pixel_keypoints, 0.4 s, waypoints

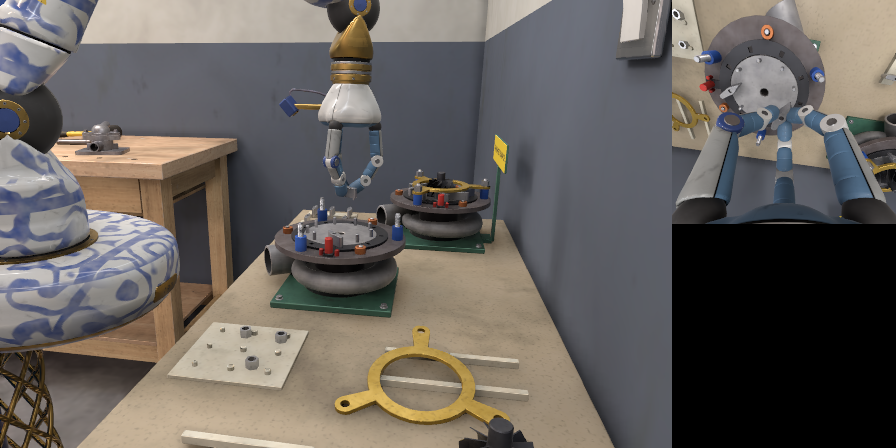R 17 -58 777, -3 97 23, 53 -18 83, 8, tips 0 -15 147, 9 6 145, -8 6 145. Base. Camera 317, 1 -96 -28

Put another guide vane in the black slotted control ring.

R526352419520484420524481417t500511495i498492498m501493498 B500500500
